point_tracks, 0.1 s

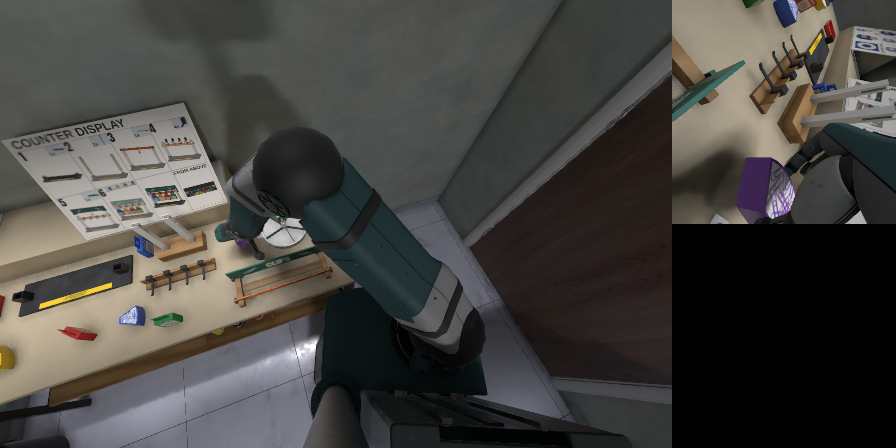R -299 27 811, 7 -1 100, -99 14 7, 30, tips 15 15 124, 15 76 126, 6 45 63. Base. Head 2 62. Camera 804, 0 -47 -88
0: (220.2, 233.6, 0.691)
1: (247.6, 230.4, 0.809)
2: (232.3, 232.7, 0.813)
3: (0.015, 0.015, 0.124)
4: (0.015, 0.076, 0.126)
5: (0.006, 0.045, 0.063)
base: (0.000, 0.000, 0.000)
head: (0.042, 1.081)

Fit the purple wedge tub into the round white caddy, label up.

0: (231.0, 223.3, 0.691)
1: (255.7, 222.5, 0.809)
2: (245.1, 223.4, 0.812)
3: (0.015, 0.025, 0.123)
4: (0.016, 0.066, 0.124)
